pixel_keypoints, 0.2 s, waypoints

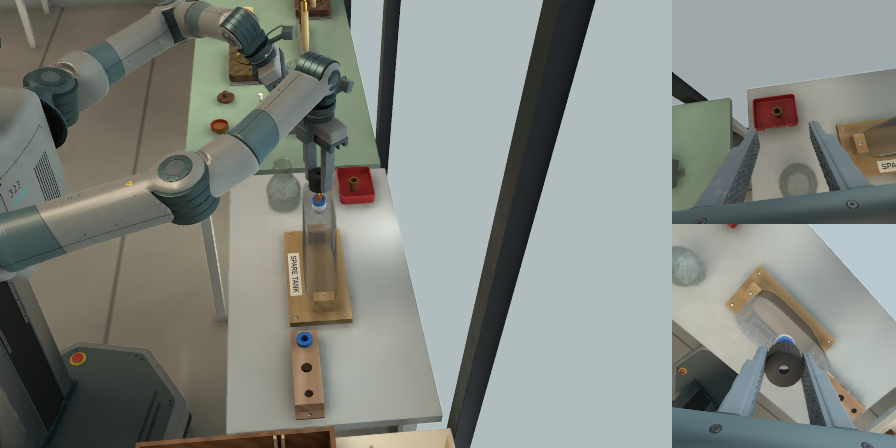R -36 -94 1493, -1 72 69, 66 53 -54, 40. L -72 -281 1700, 53 57 62, 11 69 -72, 61. Camera 1272, 1 -72 -69

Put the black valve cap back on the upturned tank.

R482369504475429502489446506
